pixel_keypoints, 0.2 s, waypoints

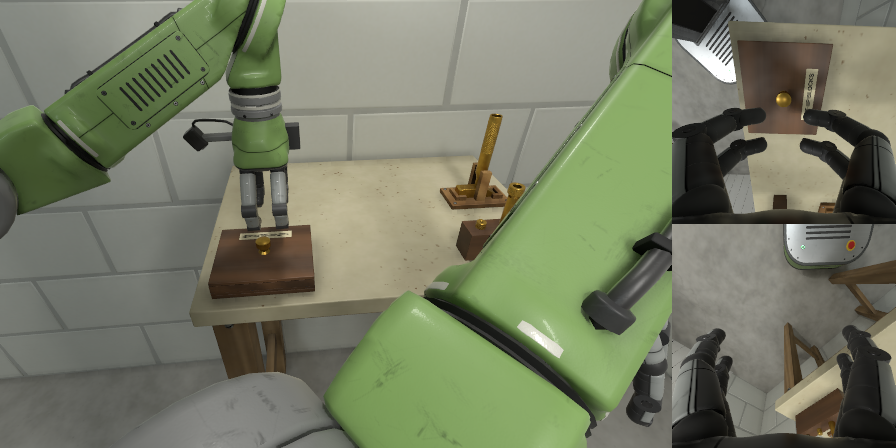R 194 108 326, -1 82 58, -76 -38 53, 126, tips 18 -74 147, 18 74 147, -18 74 147, -18 -74 147. L -94 -12 513, 0 82 58, -11 -57 81, 36, tips 18 26 130, 18 -26 131, -18 -26 131, -18 26 131. Base. Camera 383, 0 -81 -58

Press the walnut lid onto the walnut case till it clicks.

R766520500 L423360492434464496433499488t500501501i500500500m500500500r500500500 B500500500
